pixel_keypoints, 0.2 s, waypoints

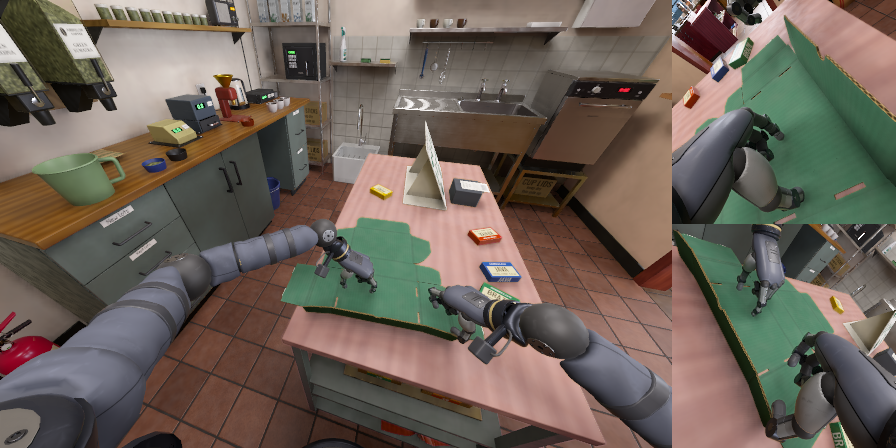R 251 224 526, -4 70 71, -38 -67 64, 29, tips 16 17 107, 16 77 107, 6 43 74, -10 41 66, -21 39 60. L 67 194 679, 0 77 64, -98 -11 14, 44, tips 12 -7 124, 15 -89 125, 6 -44 74, -10 -40 66, -21 -39 60. Base. Camera 598, 0 -77 -64

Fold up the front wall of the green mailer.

R616601515601651515591625509t500500500i500500501m500500499r500500500l500500500 L524560514511596511528600514t501498500i500499500m500500499r500500499l500500501 B500500500
